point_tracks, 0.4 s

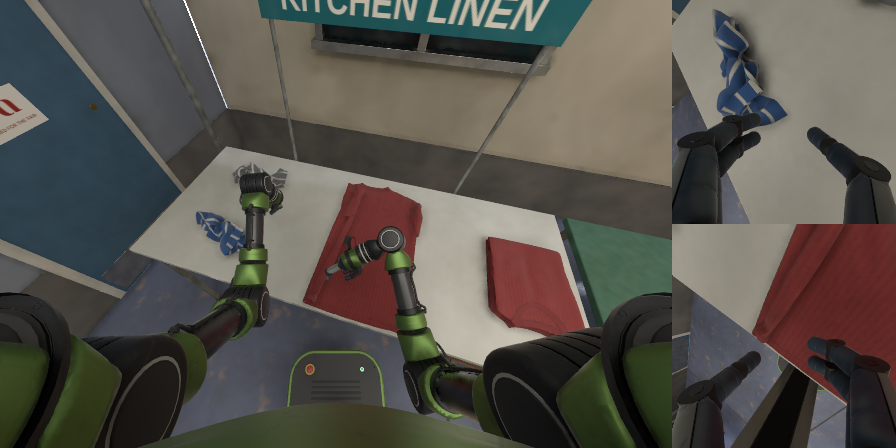R 8 175 757, -39 57 72, 88 -1 48, 51, tips 0 -34 145, 12 33 146, -12 33 146. L -288 -40 894, -46 42 78, 78 -24 58, 50, tips 0 34 145, 12 -33 146, -12 -33 146. Base. Head 0 55. Camera 1633, 0 -57 -82
0: (353.2, 258.4, 0.670)
1: (328.1, 275.9, 0.740)
2: (346.4, 273.4, 0.774)
3: (0.000, -0.034, 0.145)
4: (0.012, 0.033, 0.146)
5: (-0.012, 0.033, 0.146)
10: (269.8, 197.6, 0.800)
11: (271.1, 211.0, 0.915)
12: (254.1, 214.8, 0.874)
13: (0.000, 0.034, 0.145)
14: (0.012, -0.033, 0.146)
15: (-0.012, -0.033, 0.146)
base: (0.000, 0.000, 0.000)
head: (0.000, 0.960)

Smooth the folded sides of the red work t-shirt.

0: (353.4, 258.3, 0.671)
1: (328.3, 275.8, 0.741)
2: (346.5, 273.4, 0.774)
3: (0.000, -0.035, 0.145)
5: (-0.012, 0.034, 0.147)
10: (270.0, 197.5, 0.800)
11: (271.3, 211.0, 0.915)
12: (254.4, 214.7, 0.874)
base: (0.009, -0.070, 0.224)
head: (-0.001, 0.957)
